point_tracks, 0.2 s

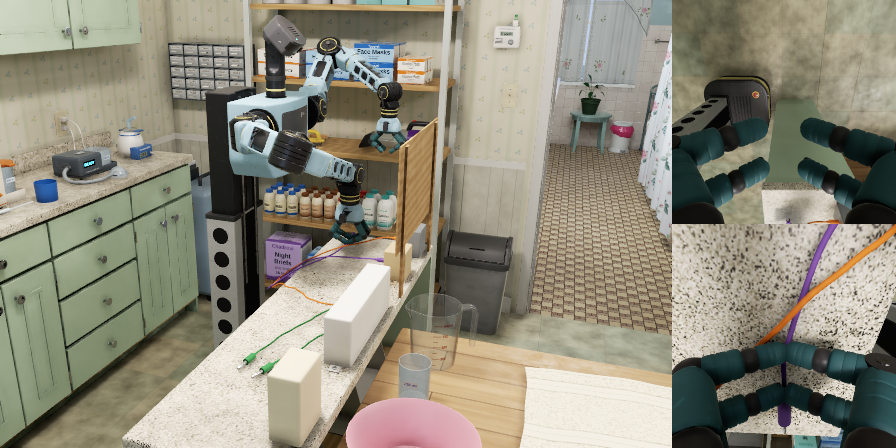R 41 63 1896, 0 94 35, -96 -9 25, 0, tips 19 -5 109, 19 7 109, -19 6 107, -19 -6 108. L 185 -250 2263, -1 95 33, 94 12 -32, 22, tips 19 19 109, 19 -19 109, -19 -19 109, -19 19 109. Base. Camera 1563, 1 -94 -33
0: (348.8, 206.1, 1.854)
1: (351.8, 244.2, 1.894)
2: (345.3, 243.6, 1.899)
3: (0.019, -0.005, 0.109)
4: (0.019, 0.007, 0.109)
5: (-0.019, 0.006, 0.107)
6: (-0.019, -0.006, 0.108)
10: (387.9, 119.8, 2.223)
11: (392.2, 153.8, 2.256)
12: (381.0, 152.8, 2.269)
13: (0.019, 0.019, 0.109)
14: (0.019, -0.019, 0.109)
15: (-0.019, -0.019, 0.109)
16: (-0.019, 0.019, 0.109)
base: (0.000, 0.000, 0.000)

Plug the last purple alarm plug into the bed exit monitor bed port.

0: (348.9, 205.4, 1.853)
1: (351.8, 243.6, 1.893)
2: (345.3, 242.9, 1.898)
3: (0.019, 0.003, 0.103)
4: (0.019, -0.004, 0.100)
5: (-0.019, -0.002, 0.100)
6: (-0.019, 0.003, 0.101)
